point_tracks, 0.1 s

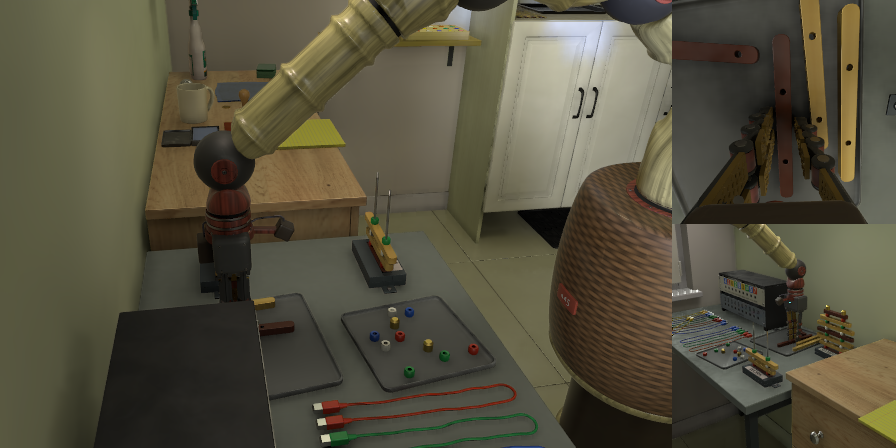R -158 160 933, -2 88 47, -23 -46 86, 23. Base. Camera 1384, 3 -89 -46
0: (230.4, 259.1, 0.877)
1: (236.3, 332.6, 0.914)
2: (233.9, 316.3, 0.951)
base: (0.000, 0.000, 0.000)

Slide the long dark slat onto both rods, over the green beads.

0: (230.5, 259.1, 0.877)
1: (235.7, 328.1, 0.924)
2: (234.5, 320.5, 0.941)
